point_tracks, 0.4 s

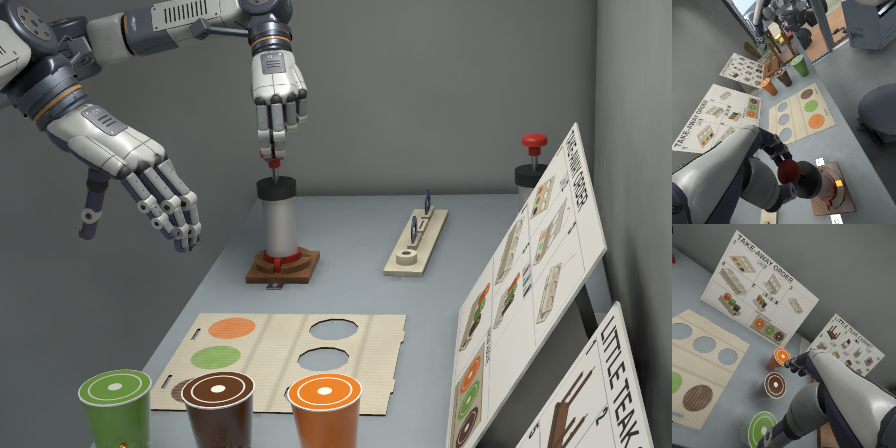R -203 7 1068, 6 94 35, 96 4 -28, 96, tips 15 -12 123, 21 106 124, 4 106 125, -13 107 122, -28 104 102. L -93 -113 1527, 7 94 34, -12 -33 93, 27, tips 15 -25 124, 24 -68 125, 6 -67 125, -10 -42 57, -21 -41 52. Base. Camera 614, -7 -94 -35
0: (122.0, 116.8, 1.026)
1: (87.5, 228.0, 1.084)
2: (189.7, 232.5, 1.051)
3: (0.015, -0.012, 0.123)
4: (0.021, 0.106, 0.124)
5: (0.004, 0.106, 0.125)
6: (-0.013, 0.107, 0.122)
7: (-0.028, 0.104, 0.102)
10: (263.6, 65.7, 1.485)
11: (270.6, 142.1, 1.549)
12: (272.6, 150.7, 1.505)
13: (0.015, -0.025, 0.124)
14: (0.024, -0.068, 0.125)
15: (0.006, -0.067, 0.125)
16: (-0.010, -0.042, 0.057)
17: (-0.021, -0.041, 0.052)
base: (0.000, 0.000, 0.000)

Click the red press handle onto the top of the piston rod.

0: (121.9, 116.7, 1.026)
1: (87.4, 227.8, 1.084)
2: (189.6, 232.4, 1.052)
10: (264.3, 78.3, 1.492)
11: (271.5, 155.3, 1.548)
12: (272.9, 161.4, 1.518)
13: (0.020, -0.066, 0.106)
14: (0.021, -0.046, 0.117)
15: (0.005, -0.047, 0.116)
16: (-0.010, -0.043, 0.056)
17: (-0.022, -0.041, 0.051)
